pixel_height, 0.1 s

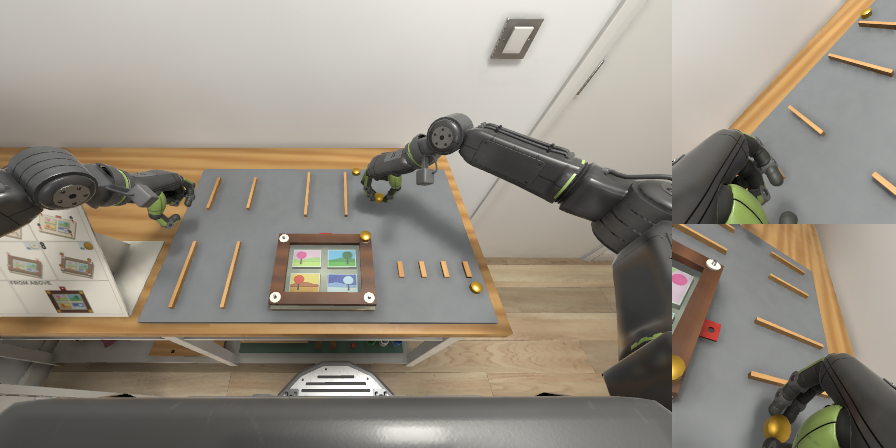R 109 481 436, 1 100 -1, -92 1 38, 18, tips 15 29 124, 24 61 125, 6 63 125, -9 41 57, -21 41 52. L -326 434 342, 0 100 -1, -25 -1 -97, 14, tips 17 -26 106, 17 -67 108, 6 -44 74, -10 -40 66, -21 -39 60. Base. Head 0 54. Camera 569, 0 81 59, 100 0 0

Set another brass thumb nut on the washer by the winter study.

R378207097499481501485t502515496i499493498m500492497r499501499l500500500 L183212135500500500501t500500500i500500500m500500500r500500500l500500500 B500500500 E501500
